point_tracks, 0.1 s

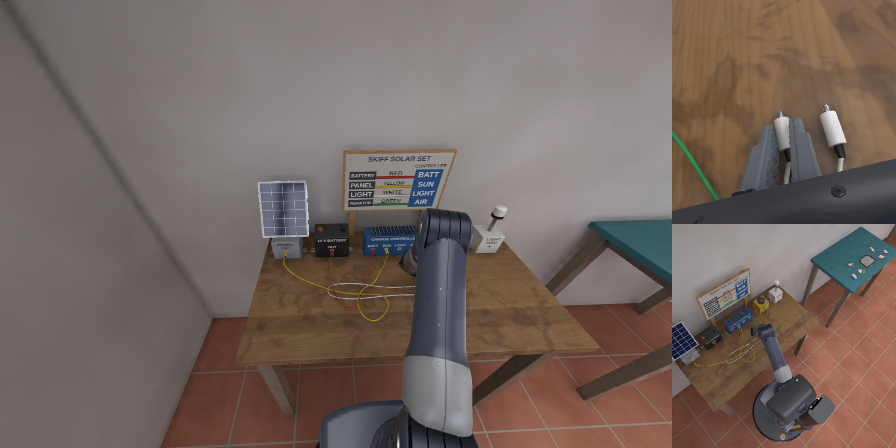R 429 248 874, 75 52 41, 0 62 -78, 13. Base. Camera 754, 0 -78 -62
0: (427.1, 273.4, 0.824)
1: (443.3, 283.0, 0.887)
2: (446.5, 290.1, 0.861)
base: (0.000, 0.000, 0.000)

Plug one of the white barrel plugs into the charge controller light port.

0: (428.3, 271.6, 0.814)
1: (444.6, 281.9, 0.875)
2: (447.0, 286.3, 0.859)
